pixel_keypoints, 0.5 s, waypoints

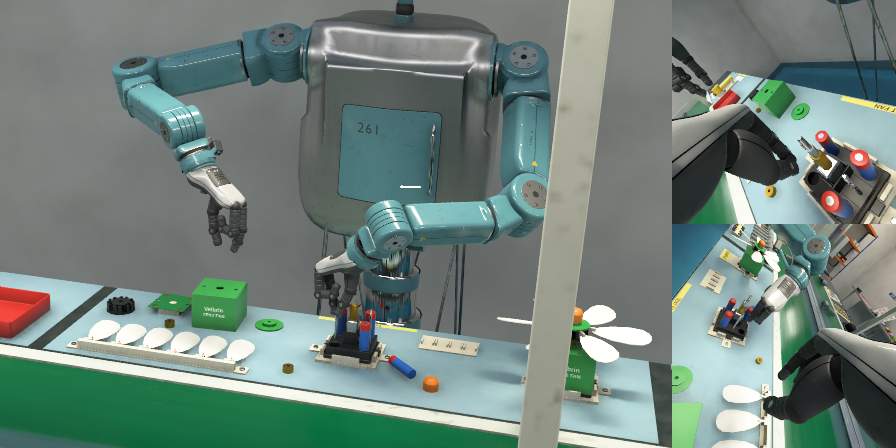R -198 32 1830, -5 95 31, 75 24 -62, 16, tips 15 25 124, 15 68 126, 6 44 74. L 0 153 1824, -3 92 40, 85 23 -47, 0, tips 15 -41 124, 18 -51 126, 6 -44 69. Base. Camera 810, 5 -95 -31

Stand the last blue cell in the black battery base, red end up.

R391430500385522499396528501t500499500i500500500m500500500 L528522494535616493512612492t500518500i497479501m500500505
